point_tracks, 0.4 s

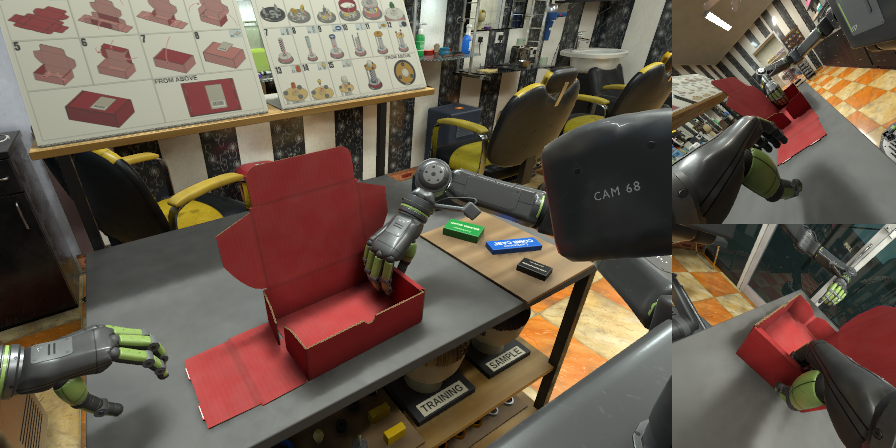R 110 120 757, -5 89 45, -74 27 -61, 4, tips 16 41 123, 21 61 125, 4 59 125, -12 57 121, -27 58 109. L -273 225 530, 39 66 65, -74 64 -20, 58, tips 15 -10 125, 21 -83 125, 4 -84 125, -13 -84 122, -27 -86 109. Base. Camera 1366, -3 -87 -49
0: (398.1, 230.0, 0.703)
1: (394.8, 282.0, 0.764)
2: (386.9, 286.4, 0.750)
3: (0.016, 0.041, 0.123)
4: (0.021, 0.061, 0.125)
5: (0.004, 0.059, 0.125)
6: (-0.012, 0.057, 0.121)
7: (-0.027, 0.058, 0.109)
10: (61.6, 348.4, 0.452)
11: (111.3, 408.2, 0.522)
12: (159.4, 367.2, 0.537)
13: (0.015, -0.010, 0.125)
14: (0.021, -0.083, 0.125)
15: (0.004, -0.084, 0.125)
16: (-0.013, -0.084, 0.122)
17: (-0.027, -0.086, 0.109)
base: (0.000, 0.000, 0.000)

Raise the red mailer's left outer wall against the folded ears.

0: (413.4, 230.7, 0.720)
1: (396.7, 285.2, 0.765)
2: (390.5, 286.8, 0.751)
3: (0.015, 0.059, 0.115)
4: (0.021, 0.050, 0.121)
5: (0.005, 0.055, 0.123)
6: (-0.012, 0.055, 0.120)
10: (66.5, 344.5, 0.464)
11: (114.5, 404.1, 0.533)
12: (162.0, 364.4, 0.547)
14: (0.022, -0.083, 0.125)
16: (-0.012, -0.084, 0.121)
